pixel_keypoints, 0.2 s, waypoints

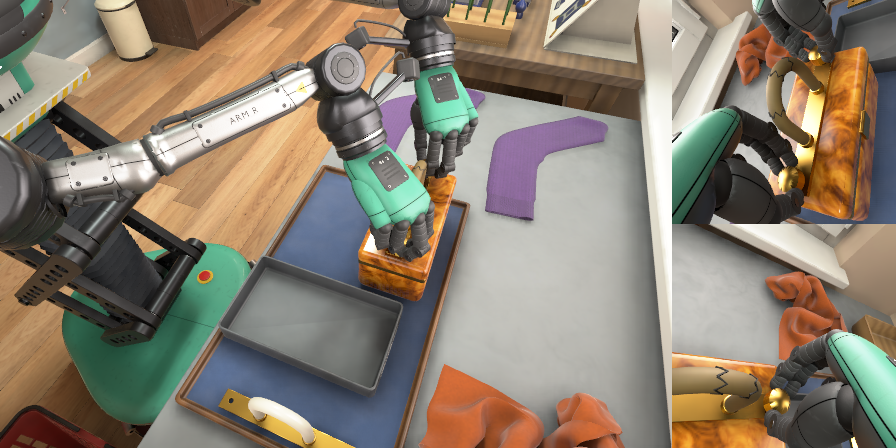R 81 17 526, 3 63 78, 64 58 -50, 18, tips 16 31 124, 24 64 125, 6 65 125, -10 40 64, -21 39 58. L 140 -94 615, 4 63 78, -27 -74 61, 19, tips 15 -30 124, 23 -63 125, 6 -63 124, -10 -40 64, -21 -39 58. Camera 1270, -3 -63 -78

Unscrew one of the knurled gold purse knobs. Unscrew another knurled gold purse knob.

R569419499551512489568523511t501510497i499494498m500496498r500500497l501501497 L600307499584402491593415508t501492498i500502499m500504499r500500497l501500498
